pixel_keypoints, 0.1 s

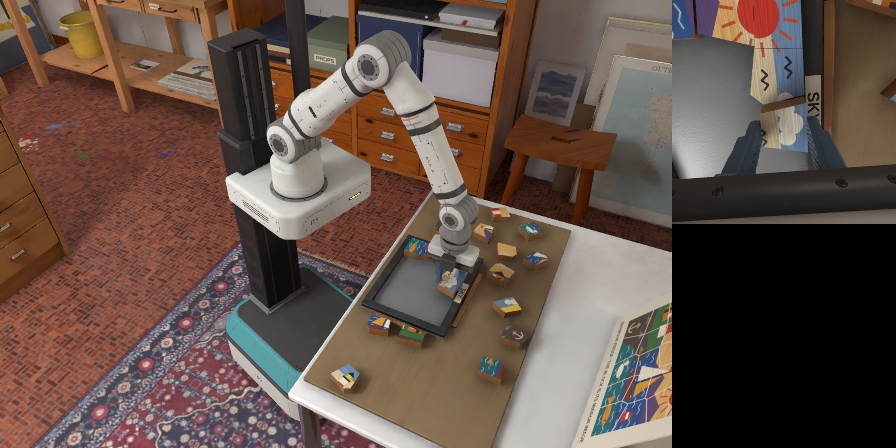R 282 142 1377, 4 76 65, 87 30 -40, 43. Base. Camera 1078, -4 -76 -65

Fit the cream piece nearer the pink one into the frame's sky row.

R616537506602583504620594507 B500500500
